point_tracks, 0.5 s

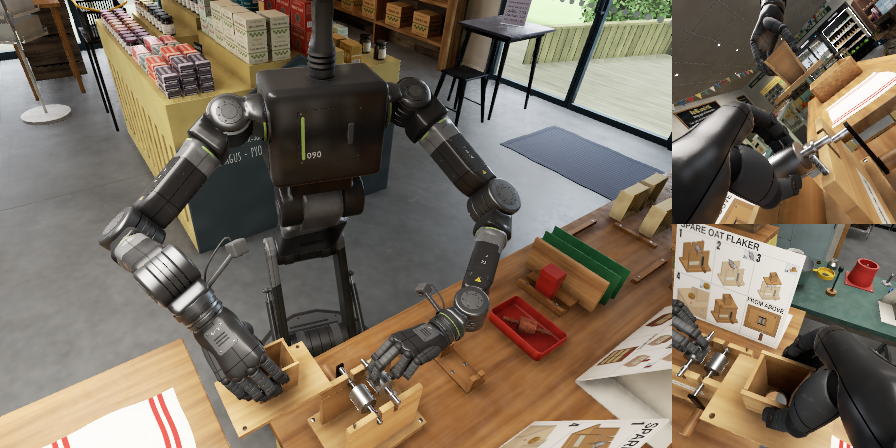R -105 229 698, 35 56 75, 55 53 -65, 49, tips 15 14 124, 21 79 126, 4 79 125, -12 78 121, -27 75 109. L 88 293 822, -55 83 13, 63 31 71, 32, tips 14 -23 124, 23 -70 125, 6 -70 125, -11 -43 56, -22 -42 50. Base. Camera 884, 3 -79 -61
0: (230.9, 337.2, 0.608)
1: (261.0, 348.6, 0.721)
2: (280.1, 380.1, 0.675)
3: (0.015, 0.014, 0.124)
4: (0.021, 0.079, 0.126)
5: (0.004, 0.079, 0.125)
6: (-0.012, 0.078, 0.121)
7: (-0.027, 0.075, 0.109)
10: (416.8, 326.1, 0.807)
11: (388.4, 376.6, 0.840)
12: (373.4, 375.1, 0.804)
13: (0.014, -0.023, 0.124)
14: (0.023, -0.070, 0.125)
15: (0.006, -0.070, 0.125)
16: (-0.011, -0.043, 0.056)
17: (-0.022, -0.042, 0.050)
base: (0.000, 0.000, 0.000)

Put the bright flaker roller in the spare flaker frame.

0: (230.7, 337.0, 0.608)
1: (262.9, 351.6, 0.715)
2: (277.8, 376.3, 0.680)
3: (0.016, 0.036, 0.120)
4: (0.020, 0.066, 0.124)
5: (0.004, 0.072, 0.124)
6: (-0.013, 0.076, 0.121)
10: (418.2, 330.9, 0.808)
11: (385.9, 378.8, 0.840)
12: (375.7, 378.4, 0.813)
13: (0.016, -0.051, 0.115)
14: (0.023, -0.057, 0.121)
15: (0.006, -0.057, 0.121)
